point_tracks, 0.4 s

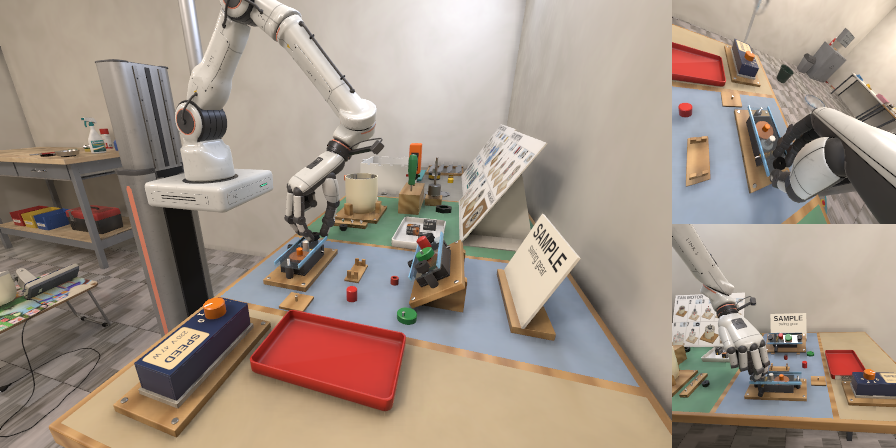R -51 19 759, 3 94 34, -91 17 -39, 17, tips 24 46 176, 36 87 177, 9 81 175, -14 60 80, -31 59 73. Base. Camera 340, -3 -94 -34
0: (311.8, 182.8, 0.718)
1: (321.4, 229.2, 0.767)
2: (307.5, 231.9, 0.752)
3: (0.024, 0.046, 0.176)
4: (0.036, 0.087, 0.177)
5: (0.009, 0.081, 0.175)
6: (-0.014, 0.060, 0.080)
7: (-0.031, 0.059, 0.073)
base: (0.000, 0.000, 0.000)

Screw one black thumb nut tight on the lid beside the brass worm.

0: (311.4, 181.8, 0.716)
1: (323.8, 227.3, 0.771)
2: (303.7, 232.0, 0.744)
3: (0.021, 0.040, 0.177)
4: (0.033, 0.095, 0.178)
5: (0.009, 0.099, 0.179)
6: (-0.014, 0.058, 0.088)
7: (-0.031, 0.057, 0.081)
